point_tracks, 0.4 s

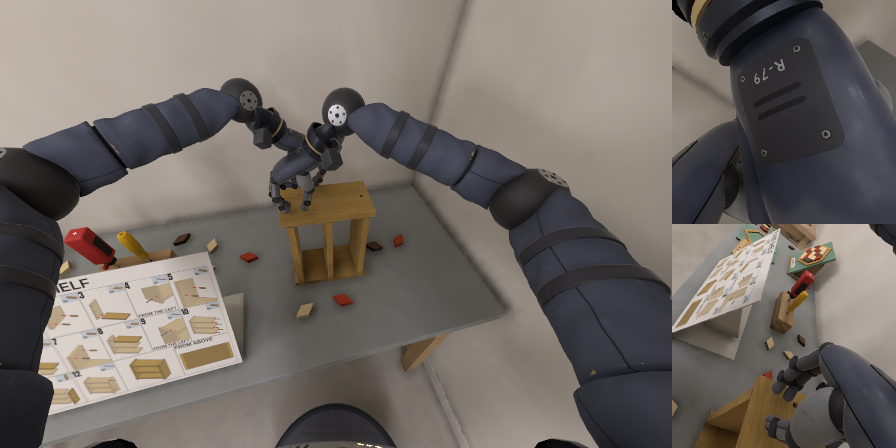R -91 -41 531, 0 68 73, -100 0 1, 21, tips 16 28 124, 24 65 125, 6 65 125, -10 40 66, -22 39 59. L -68 -106 594, 0 68 74, -94 25 -23, 21, tips 15 -28 124, 24 -64 125, 7 -65 125, -10 -40 66, -22 -39 60. Base. Head 0 47. Camera 672, 0 -68 -73
0: (285.7, 156.4, 0.444)
1: (303.4, 204.4, 0.531)
2: (284.7, 204.4, 0.532)
3: (0.016, 0.028, 0.124)
4: (0.024, 0.065, 0.125)
5: (0.006, 0.065, 0.125)
6: (-0.010, 0.040, 0.066)
7: (-0.022, 0.039, 0.059)
10: (302.5, 133.9, 0.505)
11: (299.2, 181.8, 0.589)
12: (315.4, 178.4, 0.598)
13: (0.015, -0.028, 0.124)
14: (0.024, -0.064, 0.125)
15: (0.007, -0.065, 0.125)
16: (-0.010, -0.040, 0.066)
17: (-0.022, -0.039, 0.060)
base: (0.000, 0.000, 0.000)
head: (0.000, 0.821)

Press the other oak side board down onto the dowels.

0: (266.5, 163.2, 0.446)
1: (287.3, 209.8, 0.534)
2: (268.8, 209.7, 0.534)
3: (0.015, 0.029, 0.124)
5: (0.006, 0.065, 0.126)
7: (-0.021, 0.040, 0.058)
10: (285.5, 139.1, 0.508)
11: (284.7, 186.1, 0.591)
12: (301.0, 182.6, 0.600)
13: (0.016, -0.029, 0.125)
14: (0.024, -0.065, 0.125)
16: (-0.010, -0.040, 0.065)
17: (-0.021, -0.039, 0.060)
